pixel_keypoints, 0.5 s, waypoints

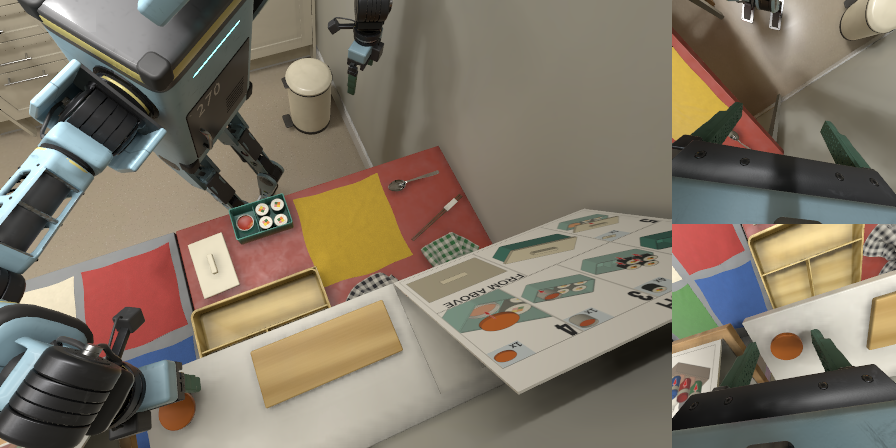R -254 253 490, 0 45 89, 96 -25 13, 73. L 70 -420 925, -4 34 94, 45 -83 32, 110. Base. Camera 964, 4 -33 -94

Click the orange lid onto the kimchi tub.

R284782486298790489363759489 L529221500 B500500500
